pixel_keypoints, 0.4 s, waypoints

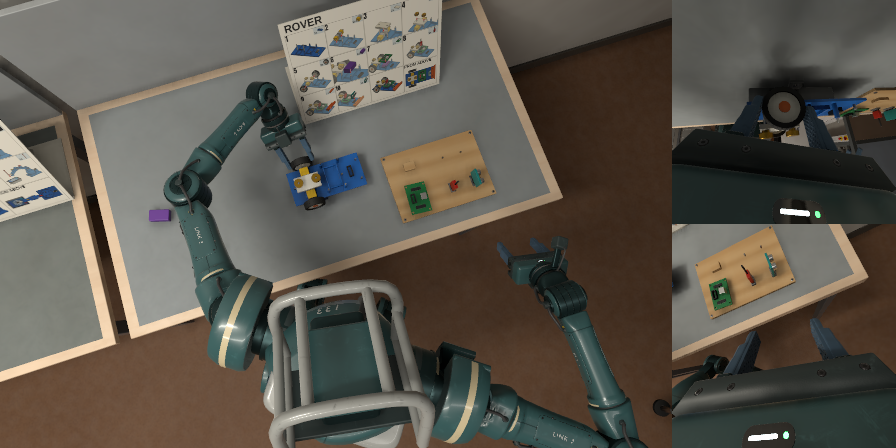R 436 52 1046, -8 -46 88, 99 -13 3, 71. L -100 -176 1195, 39 67 64, 92 -34 -20, 57. Base. Camera 2008, 0 -17 -99

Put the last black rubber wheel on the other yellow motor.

R704574500661535499698528500 L444358499476404499453418497 B500500500
